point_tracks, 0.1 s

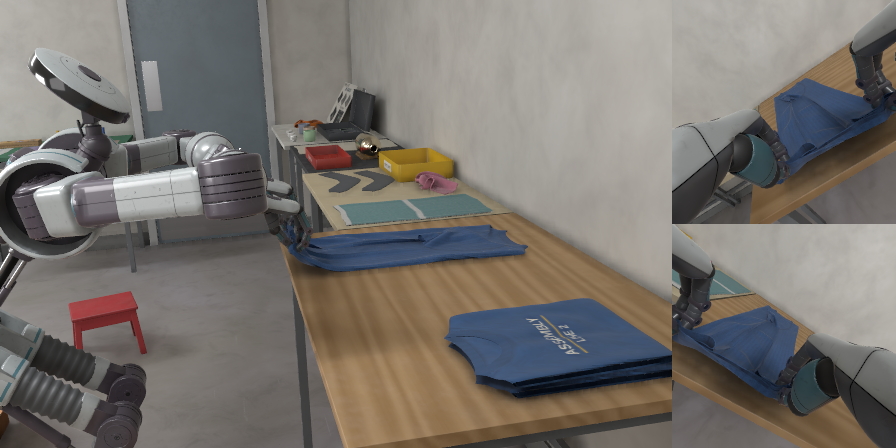R -111 57 1715, 26 92 31, 95 -29 8, 0, tips 21 53 152, 32 69 156, 6 70 152. L -147 1 1910, 26 92 29, -95 29 -7, 0, tips 20 -57 152, 29 -71 154, 7 -68 153. Base. Camera 608, -5 -96 -28
0: (279.7, 202.3, 1.678)
1: (289.1, 245.7, 1.714)
2: (296.4, 243.4, 1.716)
3: (0.021, 0.053, 0.152)
4: (0.032, 0.069, 0.156)
5: (0.006, 0.070, 0.152)
10: (273.0, 184.8, 1.875)
11: (281.5, 224.3, 1.909)
12: (288.1, 222.3, 1.911)
13: (0.020, -0.057, 0.152)
14: (0.029, -0.071, 0.154)
15: (0.007, -0.068, 0.153)
base: (0.000, 0.000, 0.000)

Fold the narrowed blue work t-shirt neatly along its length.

0: (285.0, 195.3, 1.675)
1: (292.8, 239.3, 1.711)
2: (300.2, 237.2, 1.713)
3: (0.026, 0.083, 0.137)
4: (0.028, 0.042, 0.143)
5: (0.007, 0.065, 0.150)
10: (277.9, 178.8, 1.871)
11: (285.0, 218.6, 1.906)
12: (291.8, 216.8, 1.908)
13: (0.026, -0.087, 0.136)
14: (0.029, -0.051, 0.145)
15: (0.007, -0.058, 0.149)
